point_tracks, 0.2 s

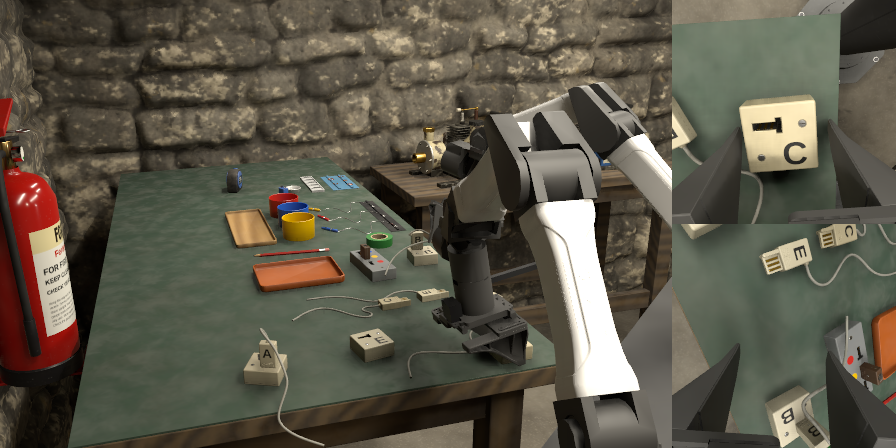R 227 46 1348, -47 88 4, -88 -47 -2, 75. L 274 196 1062, 20 91 35, 29 28 -91, 75. Camera 1357, -3 -95 -31
0: (475.6, 193.3, 1.343)
1: (468.1, 256.8, 1.349)
2: (426.6, 235.0, 1.347)
10: (497.8, 279.4, 1.021)
11: (523.1, 360.2, 1.019)
12: (491.7, 333.2, 1.106)

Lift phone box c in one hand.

0: (469.9, 196.0, 1.314)
1: (462.0, 260.1, 1.332)
2: (422.6, 240.7, 1.306)
10: (497.8, 279.4, 1.020)
11: (523.1, 360.1, 1.019)
12: (491.6, 333.0, 1.106)
